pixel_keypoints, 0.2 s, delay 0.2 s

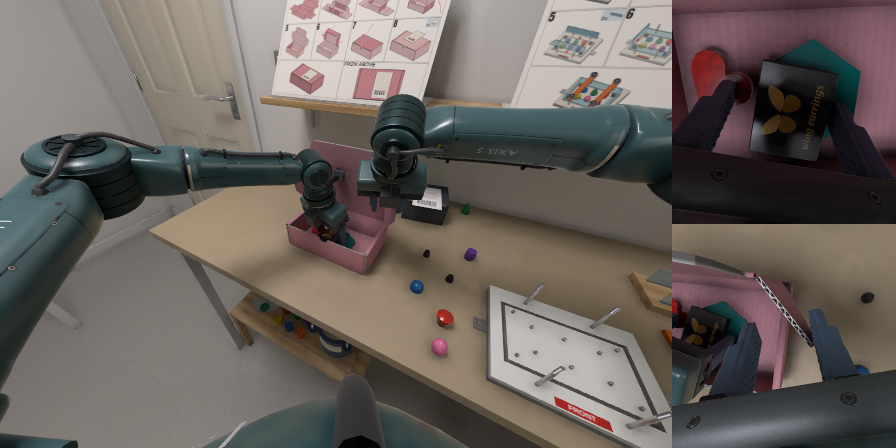R 107 -38 473, 14 39 91, 98 9 -19, 40. L -14 27 587, 15 64 76, 71 47 -53, 76. Base. Camera 412, 0 -79 -62

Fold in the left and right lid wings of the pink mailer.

L467421390492493416470468411
